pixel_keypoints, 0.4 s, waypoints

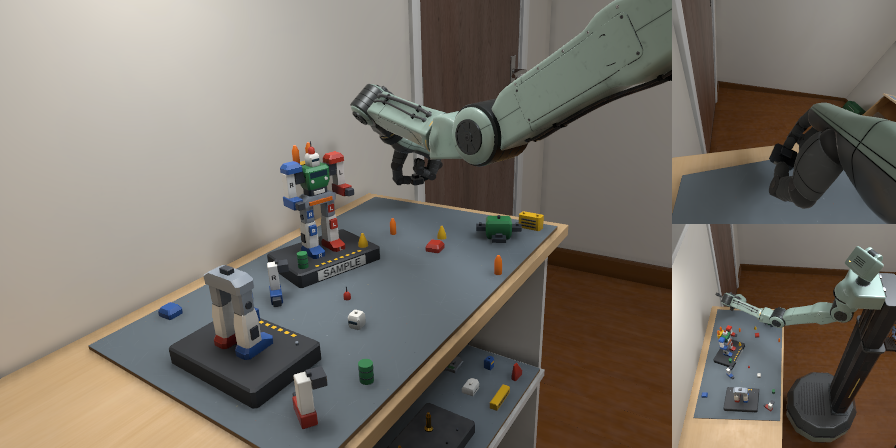R 197 -100 1335, 4 82 57, 96 -19 20, 13, tips 22 33 129, 23 77 131, 8 54 76, -14 52 67. Base. Camera 476, -8 -93 -36

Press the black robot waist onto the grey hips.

R580311473574382475582380473t499504498i501491497m500500500r500499501 B500500500
